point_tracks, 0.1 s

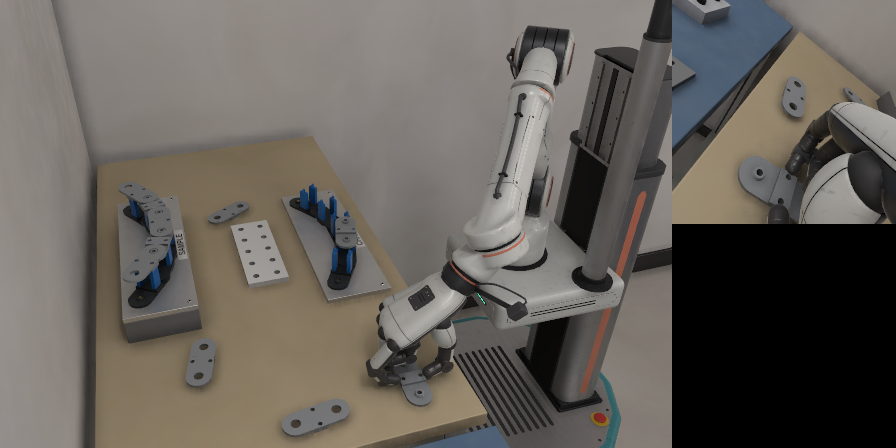R 128 267 1099, 0 84 55, -96 15 -22, 22, tips 24 37 155, 24 97 155, 9 62 98, -14 57 88, -30 57 79. Base. Camera 828, 0 -83 -55
0: (414.4, 326.8, 1.033)
1: (421.2, 376.7, 1.104)
2: (398.4, 381.7, 1.094)
3: (0.024, 0.037, 0.155)
4: (0.024, 0.097, 0.155)
5: (0.009, 0.062, 0.098)
6: (-0.014, 0.057, 0.088)
7: (-0.030, 0.057, 0.079)
base: (0.000, 0.000, 0.000)

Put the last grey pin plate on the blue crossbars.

0: (414.7, 321.4, 1.027)
1: (417.5, 372.9, 1.096)
2: (402.8, 376.0, 1.090)
3: (0.024, 0.042, 0.153)
4: (0.024, 0.092, 0.154)
5: (0.009, 0.062, 0.094)
6: (-0.014, 0.058, 0.084)
7: (-0.029, 0.058, 0.076)
